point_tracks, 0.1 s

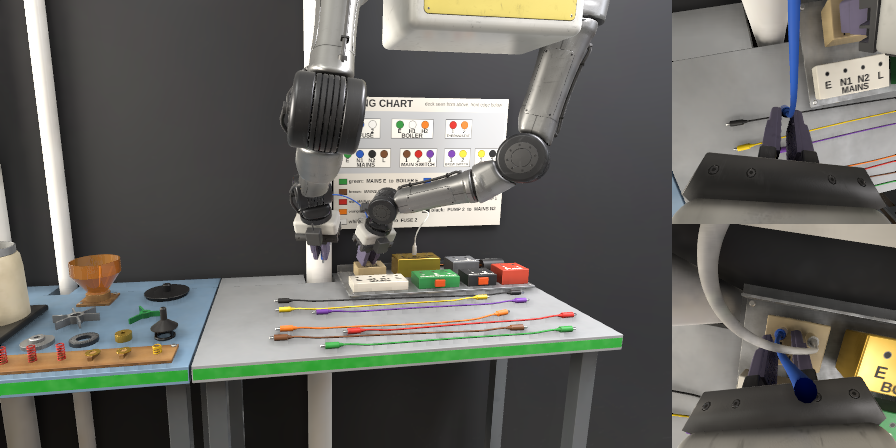R 83 91 1155, -23 79 58, 88 -9 47, 21. L -34 63 997, 9 78 62, 98 4 -19, 11. Base. Camera 368, 0 -98 -19
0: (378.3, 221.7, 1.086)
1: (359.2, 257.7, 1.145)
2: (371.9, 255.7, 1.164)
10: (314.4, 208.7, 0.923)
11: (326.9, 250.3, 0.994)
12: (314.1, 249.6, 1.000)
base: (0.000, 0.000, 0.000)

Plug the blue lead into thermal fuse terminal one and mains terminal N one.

0: (378.5, 220.9, 1.084)
1: (358.5, 257.1, 1.142)
2: (372.9, 255.0, 1.164)
10: (314.4, 208.7, 0.923)
11: (324.7, 250.2, 0.995)
12: (316.3, 249.7, 0.999)
